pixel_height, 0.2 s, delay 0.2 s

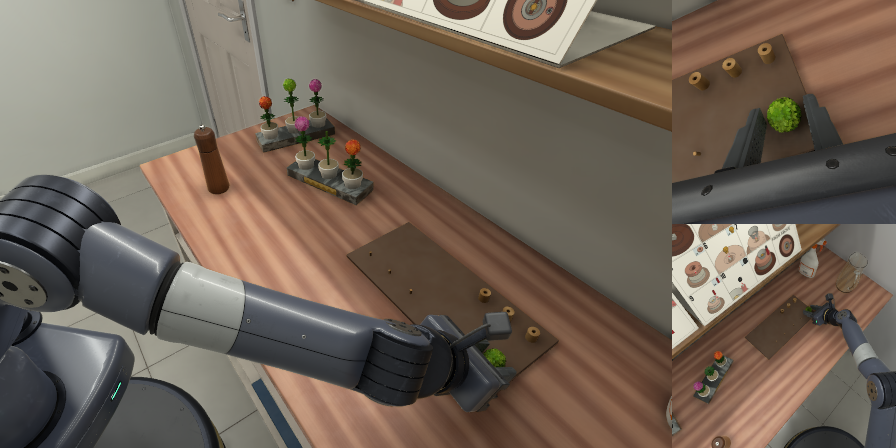R 190 536 316, 68 63 37, 47 0 -88, 40. Base. Camera 568, -3 66 75, 100 4 0

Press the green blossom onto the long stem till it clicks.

R492359031500500500492 B500500500
